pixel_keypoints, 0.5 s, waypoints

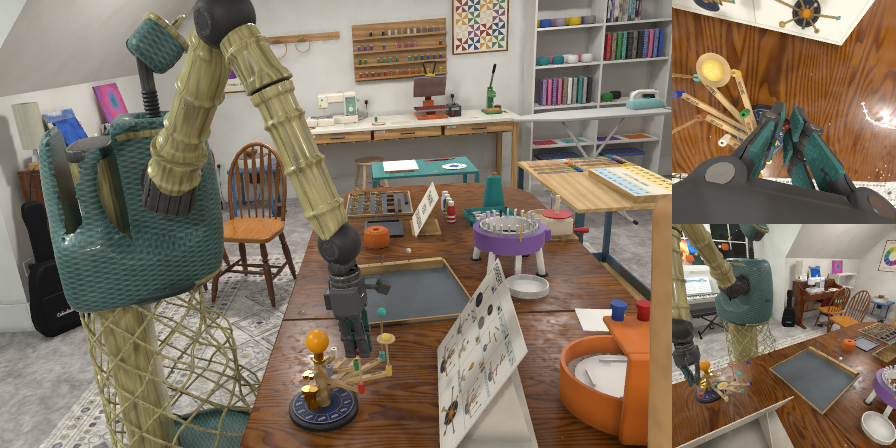R 46 256 1137, 17 94 28, -27 32 -91, 10. Base. Camera 1560, -8 -94 -32

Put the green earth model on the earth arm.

R512607501524676507518693495 B500500500
